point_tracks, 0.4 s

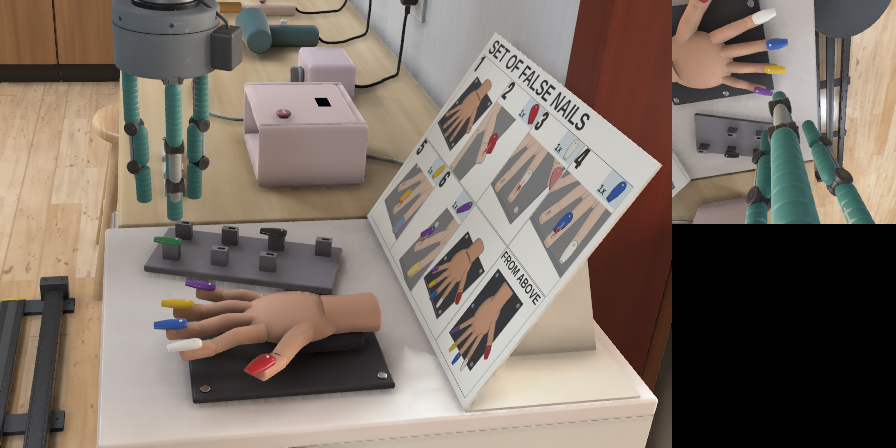R -170 -32 946, -6 89 46, -69 30 -66, 44. Camera 574, 6 -89 -46
0: (167.1, 81.0, 0.891)
1: (194.7, 183.8, 0.967)
2: (144.4, 200.8, 0.925)

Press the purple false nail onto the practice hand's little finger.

0: (159.1, 59.1, 0.880)
1: (186.5, 165.3, 0.956)
2: (135.2, 181.1, 0.913)
